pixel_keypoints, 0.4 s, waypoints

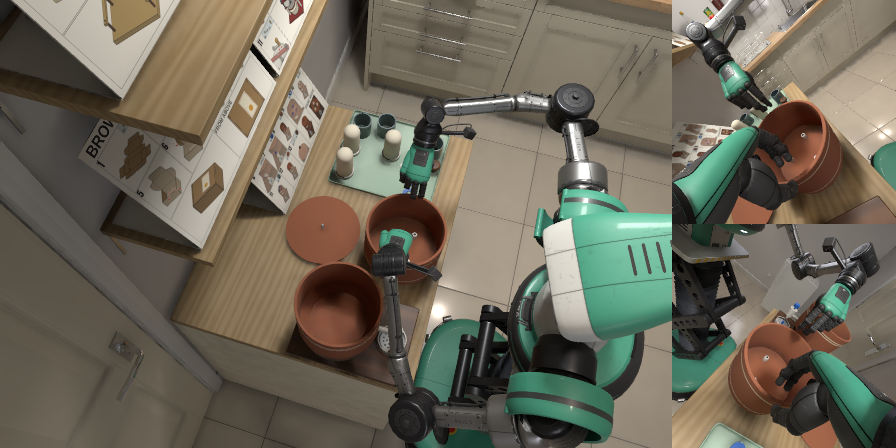R 223 -98 1563, 2 43 90, -30 86 -41, 25, tips 14 27 124, 24 67 126, 6 67 125, -10 40 66, -22 39 59. L 159 84 1474, 1 43 90, -29 87 -41, 26, tips 15 -26 125, 24 -67 125, 6 -68 125, -10 -40 66, -21 -39 60. Base. Camera 1556, 0 -43 -90

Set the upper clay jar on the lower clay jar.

R585421520582442520578467518t500500500i500500500m500500500r500500501l500500500 L564529521556570519562543521t500500500i500500500m500500500r500500500l500500500 B500500500
